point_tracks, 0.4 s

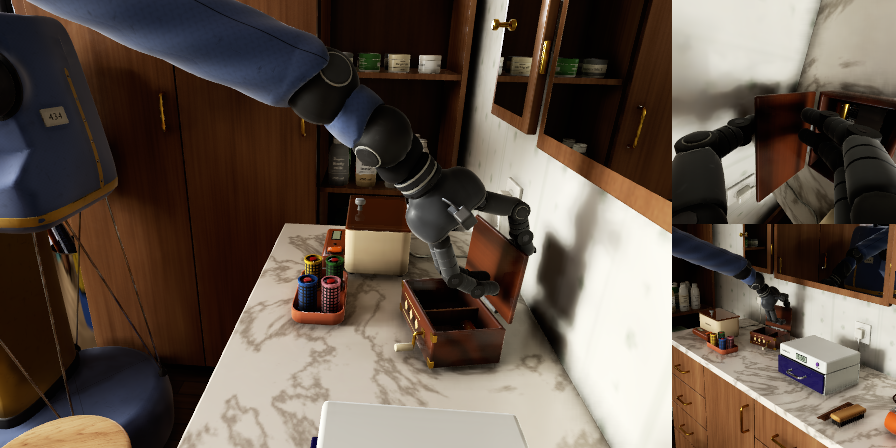R 237 58 655, 69 63 36, -71 68 17, 51, tips 0 -42 177, 15 32 178, -15 31 178. Camera 1263, 2 -93 -37
0: (449.4, 210.1, 0.613)
1: (518.1, 246.9, 0.649)
2: (480.4, 279.5, 0.661)
3: (0.000, -0.042, 0.177)
4: (0.015, 0.032, 0.178)
5: (-0.015, 0.031, 0.178)

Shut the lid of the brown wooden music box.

0: (431.3, 207.2, 0.607)
1: (493.0, 252.1, 0.646)
2: (472.2, 270.3, 0.653)
3: (0.000, -0.017, 0.171)
4: (0.015, 0.016, 0.174)
5: (-0.015, 0.016, 0.174)
